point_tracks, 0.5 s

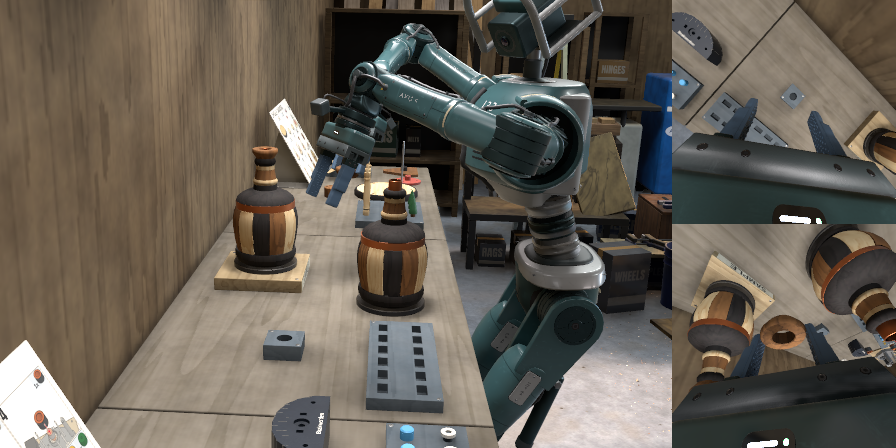R 28 -129 1761, -28 96 -8, 80 19 -57, 57. L -22 -52 1352, -40 92 7, -44 -26 86, 71. Base. Camera 634, 2 -96 -27
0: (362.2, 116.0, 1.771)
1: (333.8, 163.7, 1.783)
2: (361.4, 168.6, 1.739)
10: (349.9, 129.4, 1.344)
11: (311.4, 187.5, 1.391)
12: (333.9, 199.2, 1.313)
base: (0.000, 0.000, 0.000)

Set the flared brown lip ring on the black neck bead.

0: (399.3, 99.5, 1.658)
1: (371.3, 151.1, 1.665)
2: (398.7, 155.1, 1.628)
10: (349.9, 129.4, 1.344)
11: (311.4, 187.5, 1.391)
12: (333.9, 199.3, 1.313)
